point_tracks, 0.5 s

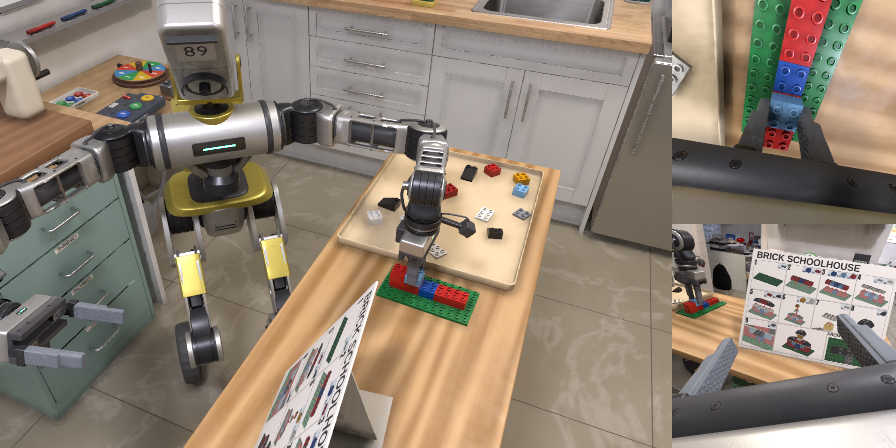R -335 157 780, 99 12 -3, -7 32 -95, 110. L 161 100 1128, -1 79 61, -44 55 -71, 31. Base. Camera 818, 1 -79 -61
0: (12.6, 324.3, 0.784)
1: (116.5, 313.6, 0.841)
2: (72.2, 361.0, 0.718)
10: (420.7, 225.9, 1.055)
11: (410.2, 280.3, 1.110)
12: (418.6, 265.0, 1.146)
base: (0.000, 0.000, 0.000)

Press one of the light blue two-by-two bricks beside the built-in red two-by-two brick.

0: (12.4, 324.2, 0.783)
1: (116.3, 313.5, 0.841)
2: (72.0, 360.9, 0.718)
10: (420.3, 227.9, 1.058)
11: (412.6, 277.3, 1.124)
12: (415.9, 271.3, 1.139)
